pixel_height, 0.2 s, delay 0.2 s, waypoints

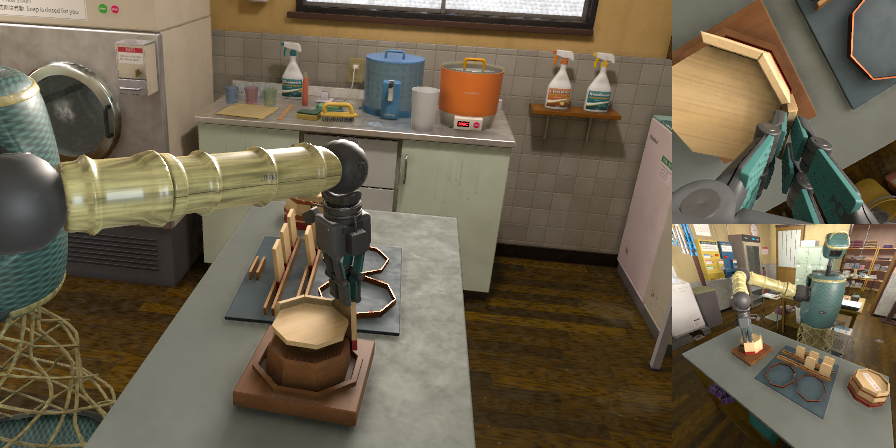R 40 557 976, 8 100 5, 83 -9 55, 8. Camera 724, 2 40 91, 100 -4 0

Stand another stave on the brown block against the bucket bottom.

R342298150500500500492
